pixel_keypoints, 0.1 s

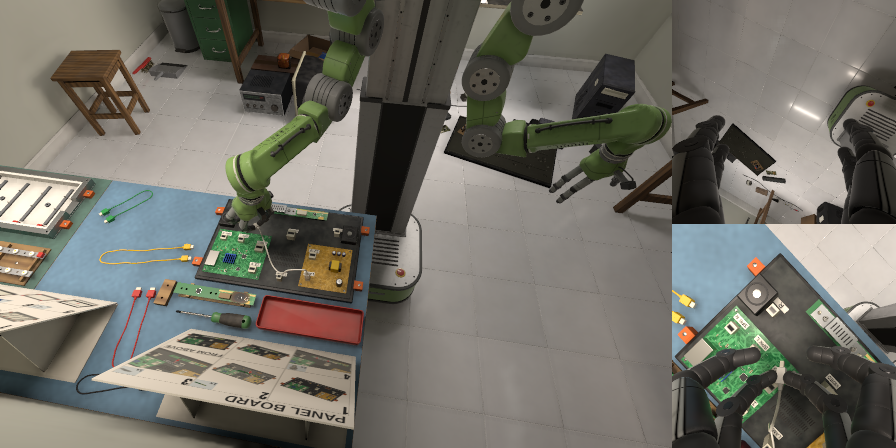R -228 -13 881, -19 37 91, 77 -51 37, 44, tips 18 -30 130, 18 30 131, -18 6 143, -18 -15 146. L 701 -107 898, 21 41 88, -95 31 8, 126, tips 18 74 147, 18 -74 147, -18 -74 147, -18 74 147. Base. Camera 825, 1 -55 -83

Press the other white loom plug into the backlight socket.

R410463460408511456424494457t500500500i500500499m500483491r500517492 L767405500
